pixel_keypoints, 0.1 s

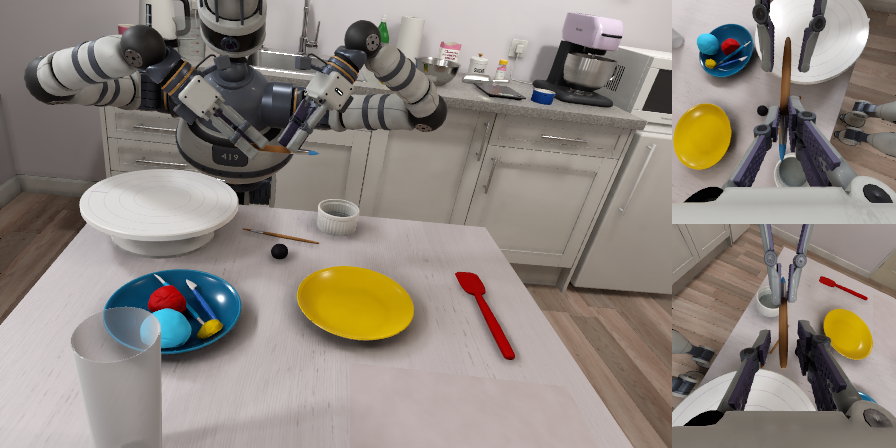R -157 -150 879, 67 58 46, 38 27 -89, 34. L -81 -156 909, -57 82 6, -42 -35 84, 10. Camera 1297, 13 -87 -47

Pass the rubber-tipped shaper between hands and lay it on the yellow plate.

R366314506416380491419383519 L492298500455374497460379503
